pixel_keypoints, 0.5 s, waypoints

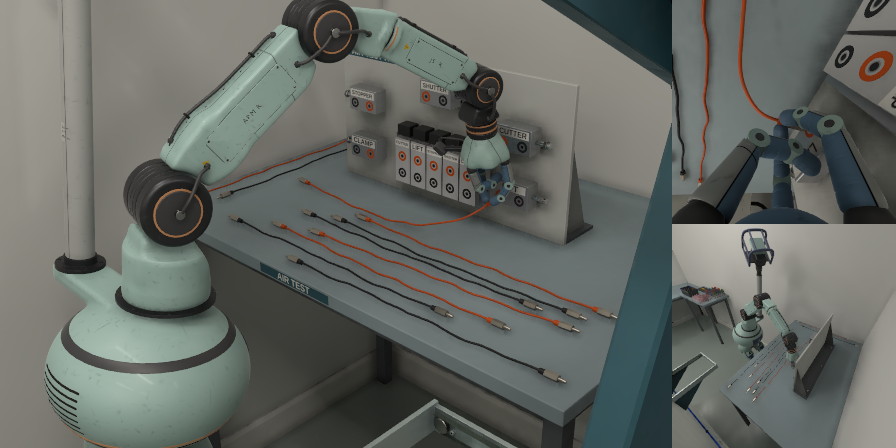R 309 -49 1689, 19 84 52, 79 -44 43, 15, tips 0 28 100, 9 -2 142, -9 1 142. Base. Camera 778, -4 -90 -43

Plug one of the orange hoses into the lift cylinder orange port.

R643382498649461502656454498t500499500i486502493m513500494 B500500500
